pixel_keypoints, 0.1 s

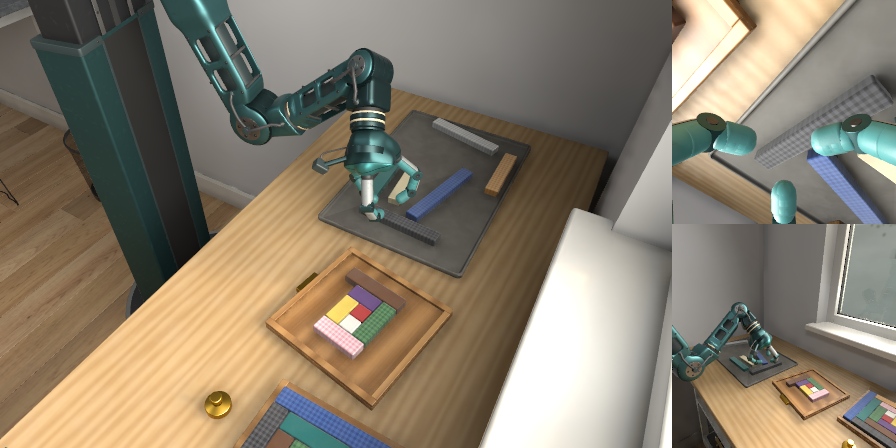R 90 -30 944, 26 80 54, 36 -60 71, 43, tips 0 -30 137, 26 15 136, -26 15 136. Base. Camera 1473, 0 -71 -70

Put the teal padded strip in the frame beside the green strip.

R536364542548461542553430546t500500500i500500500m500500500 B500500500
